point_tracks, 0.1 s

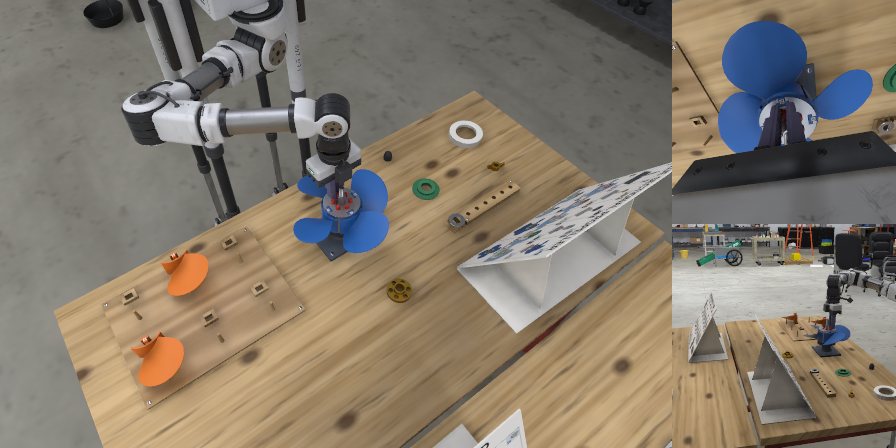R -2 -74 1045, 2 57 82, 81 -49 32, 9. Base. Camera 952, -1 -57 -82
0: (332.7, 153.6, 0.947)
1: (328.8, 193.4, 1.040)
2: (339.1, 187.5, 1.050)
base: (0.000, 0.000, 0.000)

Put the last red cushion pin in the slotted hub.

0: (332.8, 153.6, 0.947)
1: (326.1, 195.0, 1.038)
2: (341.7, 186.0, 1.052)
